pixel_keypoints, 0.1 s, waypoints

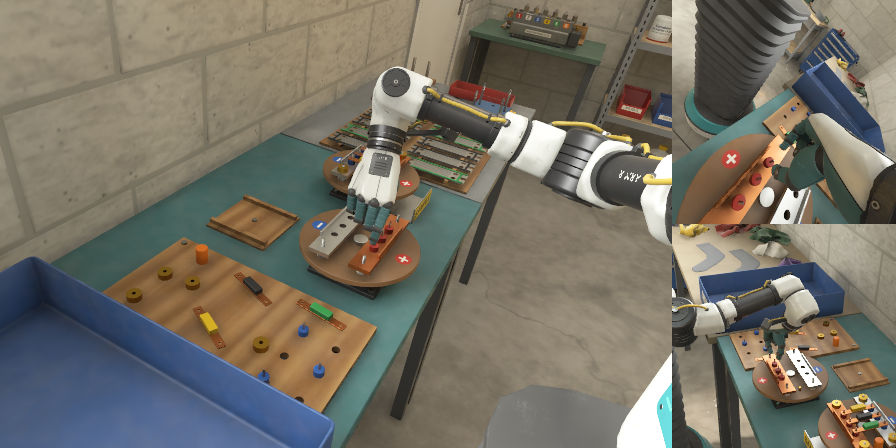R 68 13 863, -12 82 56, -20 54 -82, 13, tips 14 27 124, 15 67 125, 6 44 71, -9 41 63, -21 41 56. Base. Camera 598, 12 -82 -56

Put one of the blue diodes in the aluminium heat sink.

R545420477533504481531523475t500500500i500500501m500500500r500500502l500500500 B500499500
